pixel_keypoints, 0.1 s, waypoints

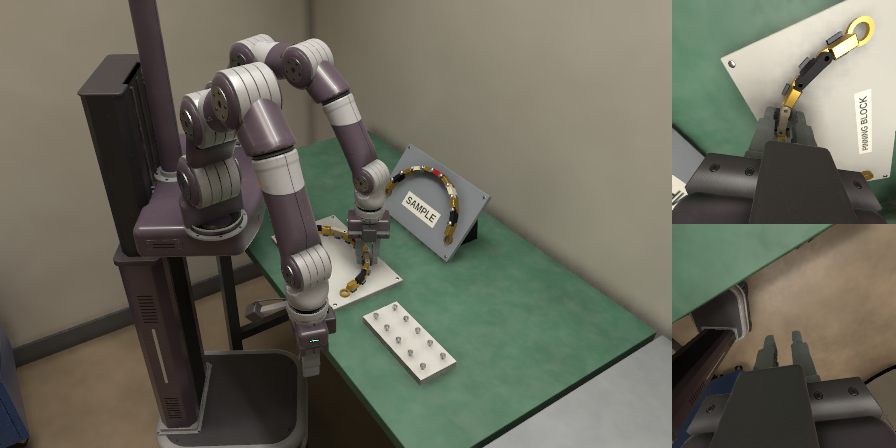R -48 247 1026, -1 81 59, 26 57 -78, 23. L 74 78 1377, -1 81 59, -100 0 0, 26. Base. Camera 1753, 1 -81 -59

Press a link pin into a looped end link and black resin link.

R489608533486668530493692532 L532461489520523489540523489
